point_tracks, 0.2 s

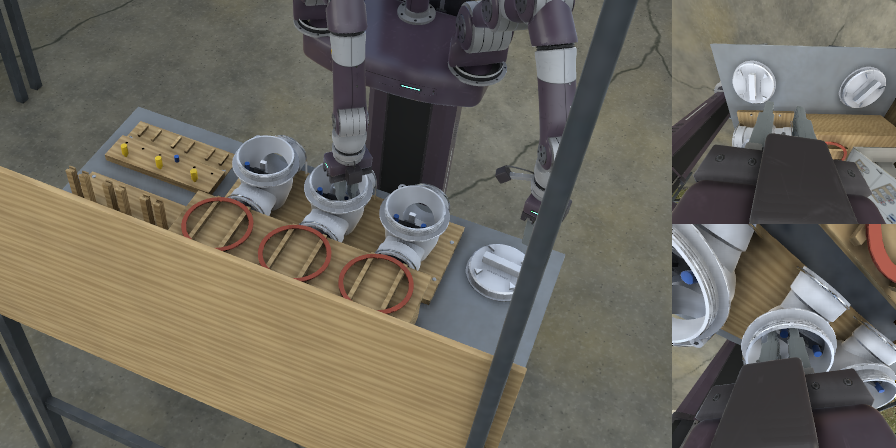R 22 -67 1913, -3 64 76, -93 26 -26, 17. L 389 20 1686, -3 66 75, -55 62 -56, 30. Base. Camera 1559, 3 -65 -76
0: (347.2, 154.8, 1.821)
1: (352.5, 190.8, 1.918)
2: (337.1, 194.9, 1.908)
10: (546.6, 191.5, 1.595)
11: (528.1, 241.4, 1.672)
12: (538.9, 225.5, 1.700)
base: (0.000, 0.000, 0.000)

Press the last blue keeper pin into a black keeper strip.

0: (347.0, 154.9, 1.821)
1: (352.4, 190.9, 1.918)
2: (337.0, 195.0, 1.908)
10: (546.4, 191.5, 1.595)
11: (528.0, 241.4, 1.672)
12: (538.8, 225.6, 1.700)
